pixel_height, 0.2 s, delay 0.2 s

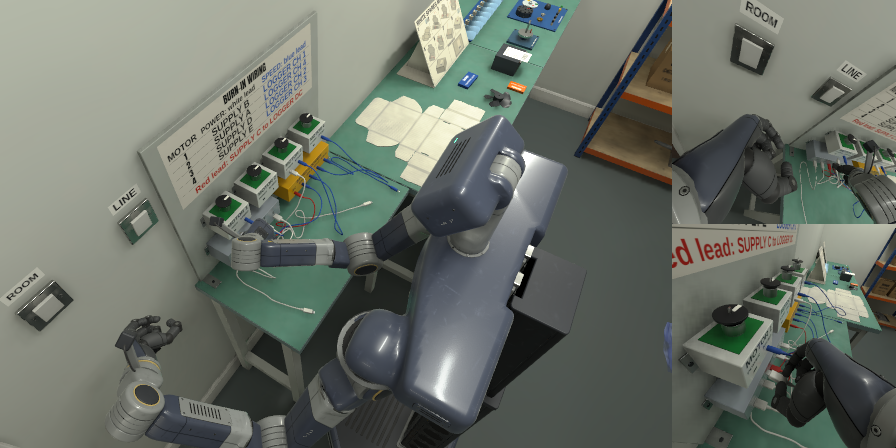R -220 1017 679, -41 88 25, 52 0 86, 2, tips 20 34 107, 18 57 108, 7 45 63, -10 44 55, -22 42 51. L -325 845 366, 37 48 79, 93 -26 -28, 11, tips 17 -28 106, 17 -66 108, 7 -43 74, -10 -40 66, -21 -39 60. Base. Camera 1216, 2 81 59, 100 -2 0

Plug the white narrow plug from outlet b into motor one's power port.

R247238200499498498498t500507497i501494497m500500500r500500500l500500500 L166318371500500500501t500500500i500500500m500500500r500500500l500500500
